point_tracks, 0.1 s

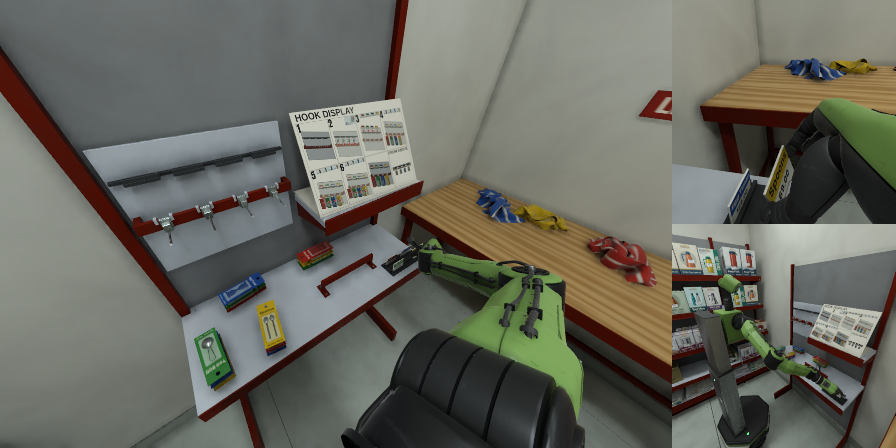R 334 104 904, -18 25 95, 85 -44 28, 36, tips 15 12 124, 15 81 125, 6 45 65, -10 42 58. Base. Head -44 38. Camera 733, 0 -79 -62
0: (435.9, 243.9, 0.790)
1: (412.5, 252.0, 0.896)
2: (422.8, 245.5, 0.912)
3: (0.015, 0.012, 0.124)
4: (0.015, 0.081, 0.125)
5: (0.006, 0.045, 0.065)
6: (-0.010, 0.042, 0.058)
base: (0.000, 0.000, 0.000)
head: (-0.775, 0.664)

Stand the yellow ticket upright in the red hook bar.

0: (430.4, 248.1, 0.766)
1: (412.6, 257.4, 0.876)
2: (420.4, 252.0, 0.884)
3: (0.015, 0.019, 0.123)
4: (0.015, 0.074, 0.125)
head: (-0.774, 0.665)
